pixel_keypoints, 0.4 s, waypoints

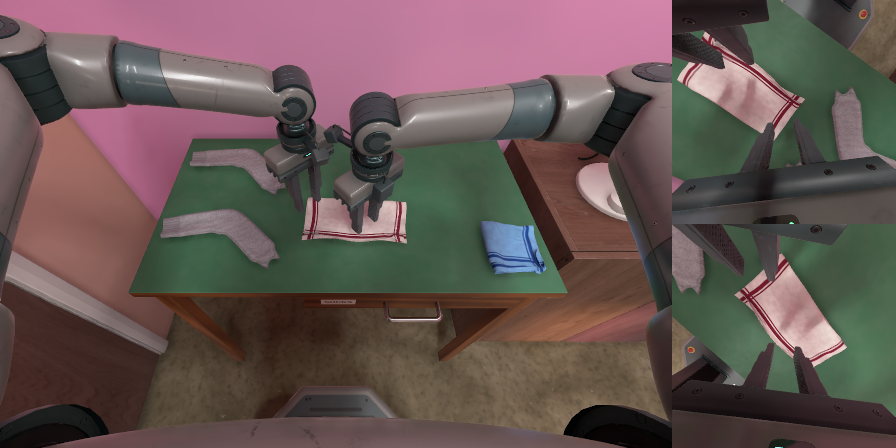R 63 -7 658, 3 53 85, 77 -55 32, 37. L -65 -54 691, 2 58 81, -77 53 -36, 36. Base. Head 0 54. Camera 709, 0 -58 -82

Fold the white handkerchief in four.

R491434516481489526509484499 L465380553459443556485439528 B500500500
